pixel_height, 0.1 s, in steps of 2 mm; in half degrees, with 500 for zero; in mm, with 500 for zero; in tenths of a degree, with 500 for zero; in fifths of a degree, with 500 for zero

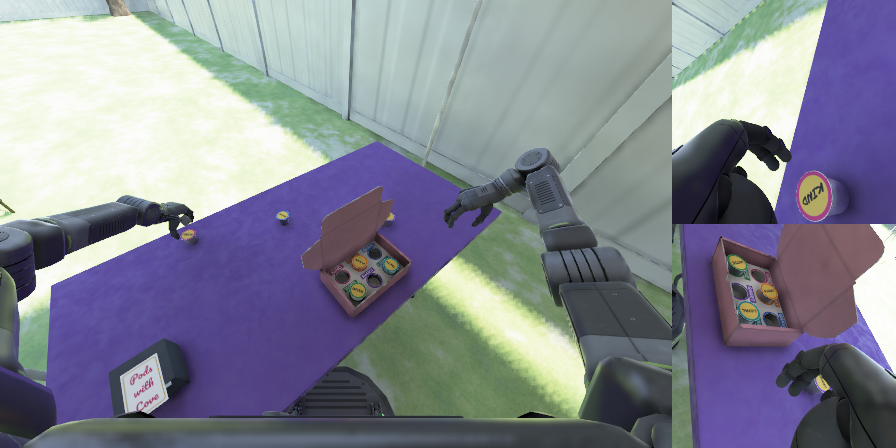R 391 519 456, 0 100 0, -100 0 3, 60, tips 15 9 124, 24 84 126, 6 84 125, -10 40 66, -21 39 60. L -542 607 511, -26 97 2, -6 0 -100, 63, tips 15 -8 124, 24 -86 125, 6 -86 126, -10 -40 66, -22 -39 59. Base. Head 0 49. Camera 1453, 0 75 66, 100 0 0

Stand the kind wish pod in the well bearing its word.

R462222467500500500501t500500501i500500500m500500500r500500500l500500500 L186231409500500500503t500502500i500498500m500498500r500500500l501500500
